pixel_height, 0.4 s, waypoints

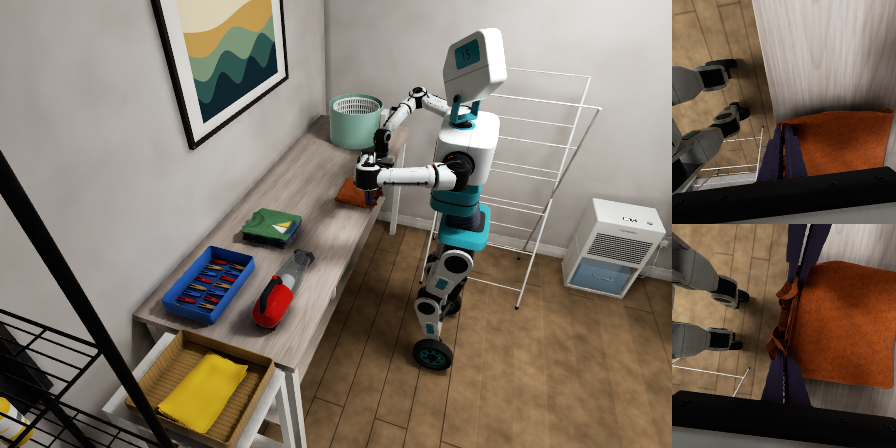R 201 1088 1647, -4 98 -19, -94 3 35, 3. L 152 1084 1518, 9 98 16, -94 3 34, 4. Base. Camera 1111, 0 62 78, 100 0 0

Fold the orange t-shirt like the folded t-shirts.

R378187021500500499497 L370202025499500499496 B500500500
